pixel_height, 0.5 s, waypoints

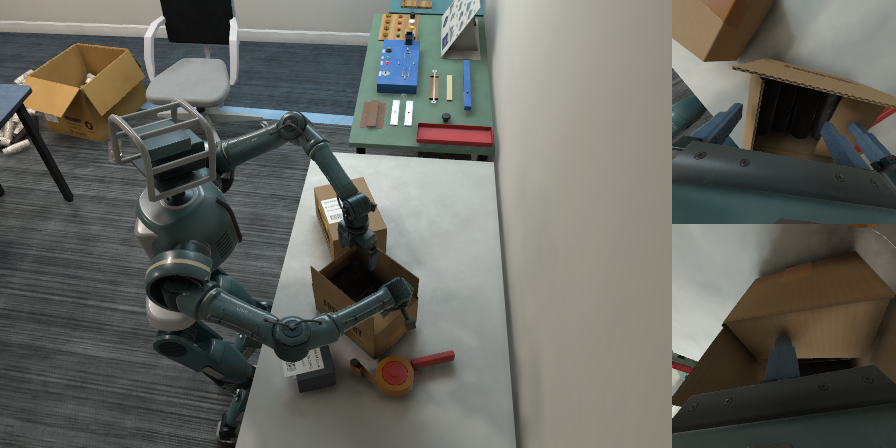R 109 1336 917, -2 89 45, -76 28 -58, 0. L 16 1267 1044, 0 100 0, 69 0 -72, 110. Base. Camera 1496, -3 73 68, 100 4 0

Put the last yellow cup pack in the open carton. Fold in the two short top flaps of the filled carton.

R389303156500500501500 L367267207 B500500500
